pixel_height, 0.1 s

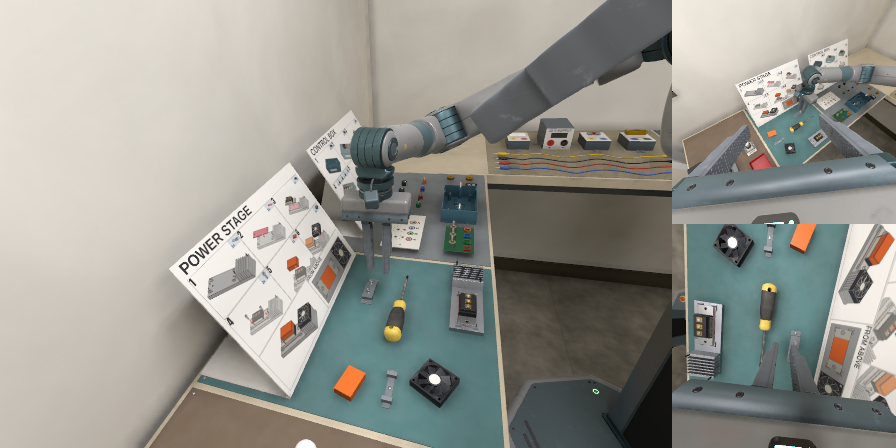R 45 465 585, -1 100 -5, -95 1 31, 22. L 144 54 259, -44 67 60, 74 -11 66, 128. Camera 556, -5 51 86, 99 10 0

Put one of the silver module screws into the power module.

R366269075506501499500 L547080503500500500500
